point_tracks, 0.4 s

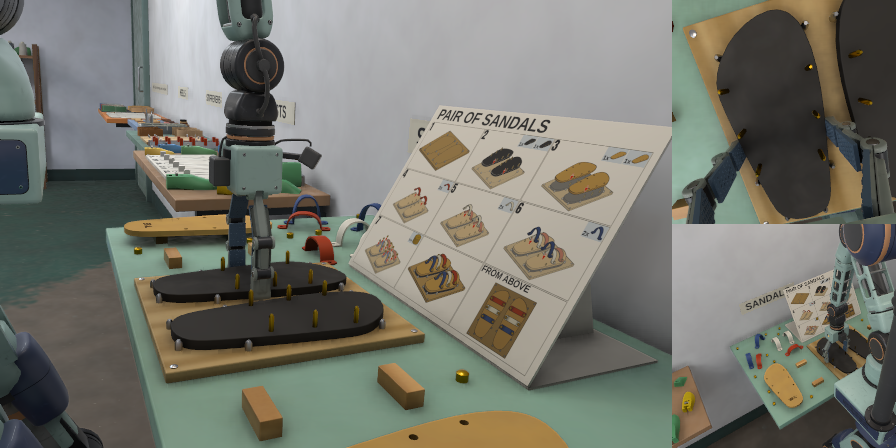R -122 71 799, -5 97 23, 41 23 -88, 105. Base. Camera 283, 5 -97 -23
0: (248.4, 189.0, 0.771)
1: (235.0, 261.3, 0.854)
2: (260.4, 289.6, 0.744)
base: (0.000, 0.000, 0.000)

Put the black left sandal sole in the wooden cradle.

0: (248.4, 189.7, 0.772)
1: (233.7, 260.5, 0.861)
2: (262.1, 292.2, 0.738)
